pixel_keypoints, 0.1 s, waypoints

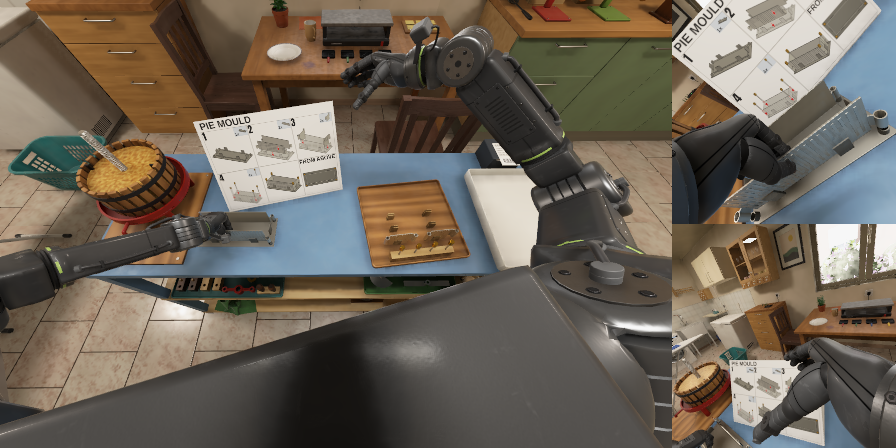R 31 -273 467, -81 42 41, -20 -85 48, 81, tips 13 -10 103, 18 89 104, 3 90 105, -11 90 102, -24 88 86. L -336 25 719, 1 49 87, 5 87 -49, 0, tips 12 -32 104, 19 -42 106, 4 -43 105, -9 -36 47, -18 -35 43. Base. Head -16 60. Camera 705, 0 -49 -87

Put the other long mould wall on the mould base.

R569233499520320499509277499 L374484505393517507393508506t502485494i499508496m501507496r500501501l500500500 B500500500 E504499
